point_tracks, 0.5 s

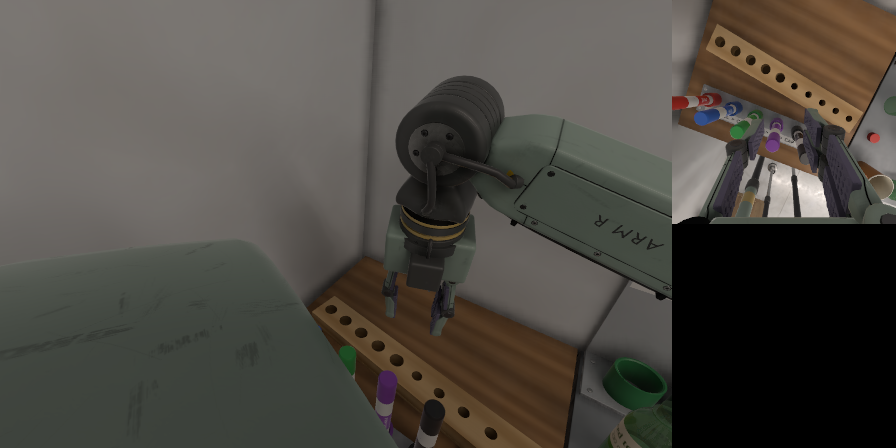R 102 110 418, 5 75 66, 96 14 -23, 45. Base. Camera 1364, 0 -85 -52
0: (426.7, 242.2, 0.338)
1: (388.3, 302.6, 0.425)
2: (439.6, 312.9, 0.410)
base: (0.000, 0.000, 0.000)

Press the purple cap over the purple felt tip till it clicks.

done
